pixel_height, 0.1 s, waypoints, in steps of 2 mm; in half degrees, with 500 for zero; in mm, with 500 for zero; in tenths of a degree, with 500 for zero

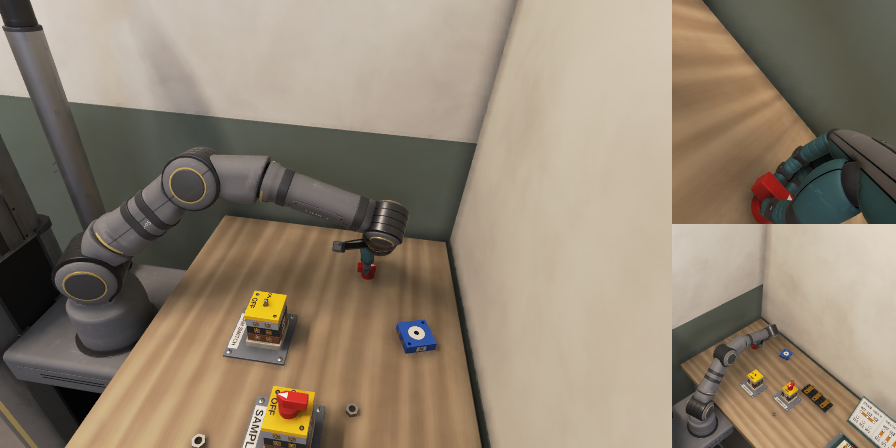R 96 537 619, 0 100 0, 5 0 100, 9, tips 13 30 104, 18 52 105, 3 52 105. Base. Camera 1402, 3 57 82, 100 -6 0

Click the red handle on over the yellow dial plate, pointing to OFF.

R365259444500501500491t502518493i499487495m500493497 B501500500
